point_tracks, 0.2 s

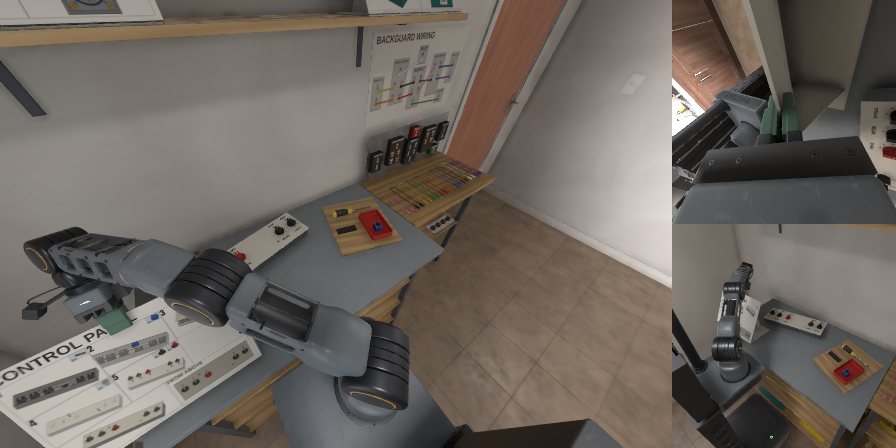R -472 219 491, 28 91 32, -49 -15 86, 3. Base. Camera 750, 0 -71 -71
0: (84.9, 277.7, 0.453)
1: (117.8, 325.9, 0.481)
2: (121.2, 320.3, 0.501)
base: (0.000, 0.000, 0.000)

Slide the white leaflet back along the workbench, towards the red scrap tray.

0: (83.8, 277.0, 0.450)
1: (117.1, 325.1, 0.480)
2: (120.1, 320.2, 0.498)
